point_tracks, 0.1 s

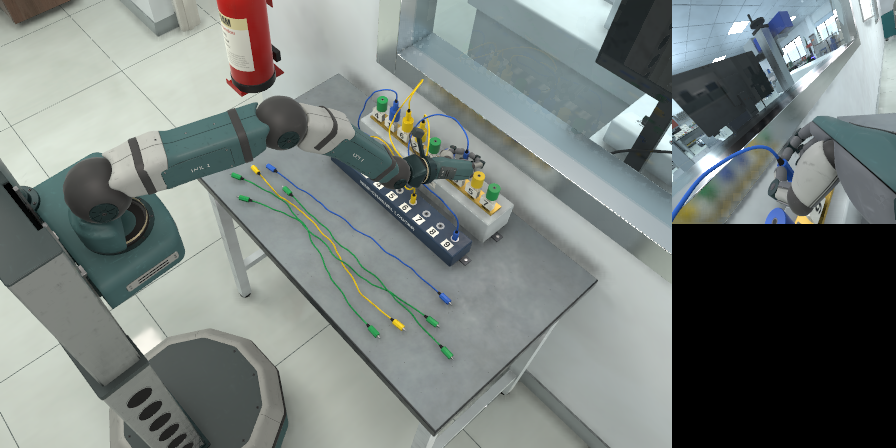R 324 -175 1487, 45 -47 76, 87 44 -24, 3, tips 17 33 107, 19 58 107, 7 45 64. Base. Camera 2125, -1 -57 -82
0: (452.2, 171.7, 1.396)
1: (462.6, 150.0, 1.490)
2: (471.3, 153.9, 1.484)
3: (0.017, 0.033, 0.107)
4: (0.019, 0.058, 0.107)
5: (0.007, 0.045, 0.064)
base: (0.000, 0.000, 0.000)

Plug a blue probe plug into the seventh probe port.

0: (452.1, 172.8, 1.398)
1: (462.8, 151.7, 1.493)
2: (470.2, 155.0, 1.488)
3: (0.018, 0.036, 0.106)
4: (0.020, 0.053, 0.105)
